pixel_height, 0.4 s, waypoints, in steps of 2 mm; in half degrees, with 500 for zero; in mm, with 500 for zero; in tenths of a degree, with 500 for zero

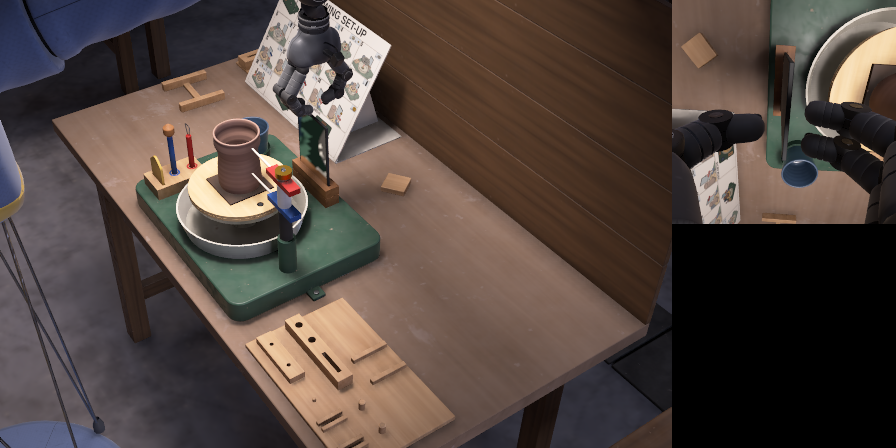R -46 1078 1615, 0 100 -1, -83 -1 -56, 31, tips 0 -28 158, 15 26 160, -15 26 160. Base. Camera 2106, 0 65 76, 100 0 0

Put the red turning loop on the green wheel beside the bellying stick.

R314084539500500500528t500486509i500514509m500514509 B500500500
